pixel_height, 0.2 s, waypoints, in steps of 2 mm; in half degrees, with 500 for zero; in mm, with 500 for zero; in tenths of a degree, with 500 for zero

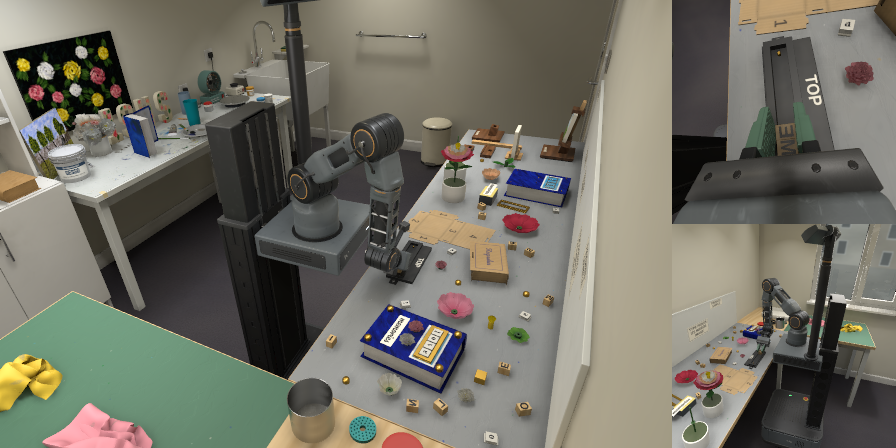R 157 829 1119, 38 58 72, 89 -2 -46, 25. Base. Camera 1677, -3 53 85, 100 5 0

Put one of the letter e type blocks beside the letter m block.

R399258424500500500510 B500500500
